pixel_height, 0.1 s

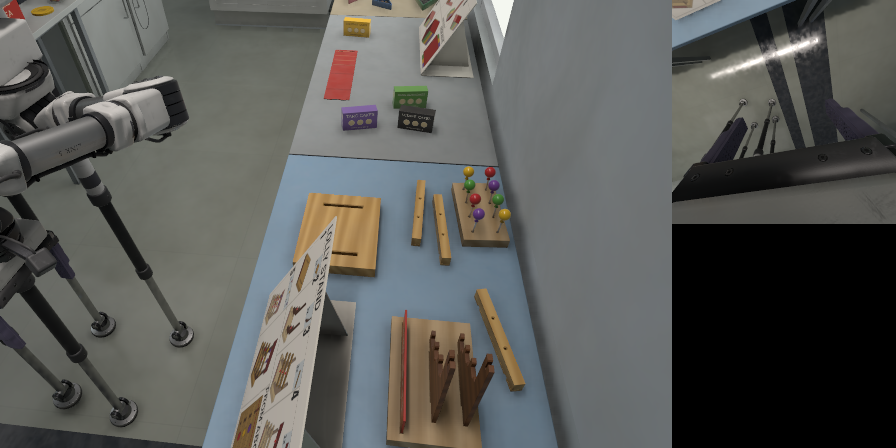R -428 556 387, 0 100 0, -18 0 -98, 110. Base. Camera 856, -1 71 70, 100 1 0

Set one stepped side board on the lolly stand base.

R042304299500500500500 B532501500
